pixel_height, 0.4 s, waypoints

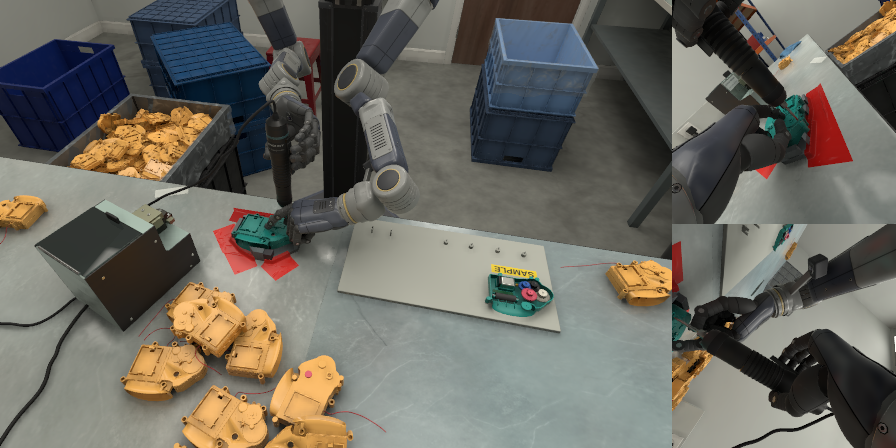R -94 421 586, -38 6 -92, 93 1 -38, 38, tips 14 21 124, 22 74 126, 3 73 126, -12 73 122, -28 77 109. L -76 592 544, -37 93 1, 93 37 -3, 0, tips 32 -78 95, 29 -110 121, 5 -40 64, -10 -37 59, -22 -37 54. Base. Camera 611, 0 71 70, 100 0 0

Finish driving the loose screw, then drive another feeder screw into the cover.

R283157189500500500485t499509499i500496499m500497499r500499500l500500500 L297240012500500495500t501500500i499513504m500500501r500500500l500500500 B500500500
